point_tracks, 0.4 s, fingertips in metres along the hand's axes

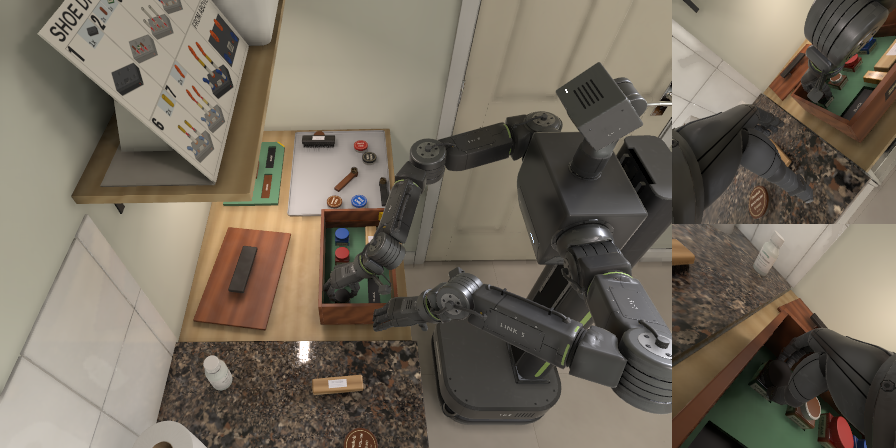R 17 186 1173, -3 63 78, -100 3 -5, 33, tips 12 16 104, 20 61 105, 5 62 105, -8 33 49, -18 33 44. L 142 213 976, 4 63 78, 96 18 -19, 81, tips 13 10 103, 18 -89 104, 3 -90 105, -11 -90 102, -24 -88 86. Base. Camera 1088, -3 -63 -78
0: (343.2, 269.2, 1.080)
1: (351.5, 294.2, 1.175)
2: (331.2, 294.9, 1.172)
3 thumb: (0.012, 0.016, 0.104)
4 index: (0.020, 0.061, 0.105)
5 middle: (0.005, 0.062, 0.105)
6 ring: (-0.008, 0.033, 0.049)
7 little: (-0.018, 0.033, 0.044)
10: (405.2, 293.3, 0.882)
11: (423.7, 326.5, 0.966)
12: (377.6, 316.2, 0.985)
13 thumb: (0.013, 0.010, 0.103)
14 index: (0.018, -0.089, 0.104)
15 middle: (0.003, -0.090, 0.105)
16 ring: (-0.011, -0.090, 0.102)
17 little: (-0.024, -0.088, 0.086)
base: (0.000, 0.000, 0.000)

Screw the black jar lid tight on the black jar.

0: (343.3, 270.4, 1.079)
1: (348.7, 296.5, 1.171)
2: (334.5, 293.3, 1.176)
3 thumb: (0.015, 0.035, 0.100)
4 index: (0.019, 0.051, 0.103)
5 middle: (0.005, 0.053, 0.103)
6 ring: (-0.008, 0.034, 0.048)
7 little: (-0.018, 0.034, 0.043)
10: (405.0, 293.4, 0.883)
11: (423.6, 326.6, 0.966)
12: (377.5, 316.2, 0.985)
